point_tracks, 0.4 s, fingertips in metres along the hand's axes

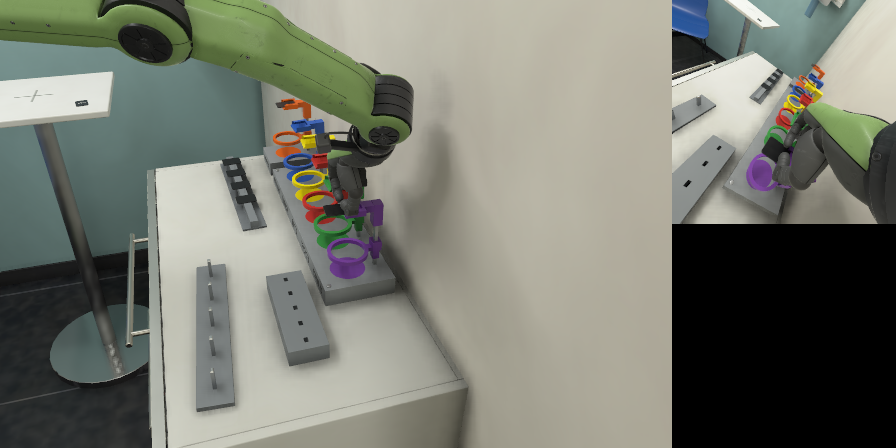R 12 -24 873, -2 86 52, -30 -50 81, 4, tips 18 33 103, 19 59 105, 7 45 63, -11 43 56. Base. Camera 602, 0 -84 -54
0: (345.1, 135.7, 0.811)
1: (345.2, 211.2, 0.863)
2: (340.4, 203.9, 0.882)
3 thumb: (0.018, 0.033, 0.103)
4 index: (0.019, 0.059, 0.105)
5 middle: (0.007, 0.045, 0.063)
6 ring: (-0.011, 0.043, 0.056)
base: (0.000, 0.000, 0.000)

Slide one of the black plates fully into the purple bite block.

0: (346.0, 135.6, 0.812)
1: (348.7, 210.0, 0.866)
2: (344.6, 204.0, 0.883)
3 thumb: (0.017, 0.034, 0.106)
4 index: (0.019, 0.054, 0.108)
5 middle: (0.006, 0.044, 0.075)
6 ring: (-0.010, 0.040, 0.066)
